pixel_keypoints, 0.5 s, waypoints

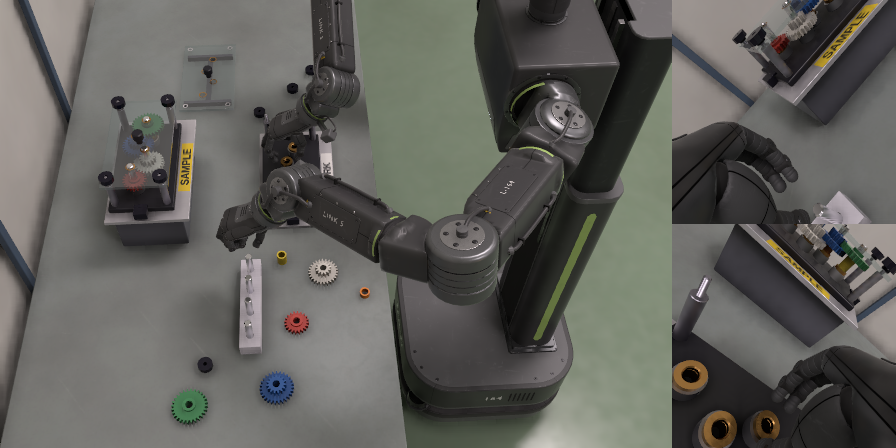R -99 -136 1496, 0 60 80, -100 -5 3, 30, tips 12 18 105, 20 61 105, 5 61 105, -8 34 52, -18 33 47. L -156 30 1297, 0 60 80, 99 9 -7, 22, tips 13 -22 104, 20 -57 105, 5 -57 105, -8 -34 56, -18 -33 50. Base. Camera 1173, 0 -60 -80

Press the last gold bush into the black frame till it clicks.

R447333500456397500443396499t500513500i500489500m500487500r500500504l501500502 L404473517425537515399534515t500500500i500500500m500500500r500500500l500500499 B500500500
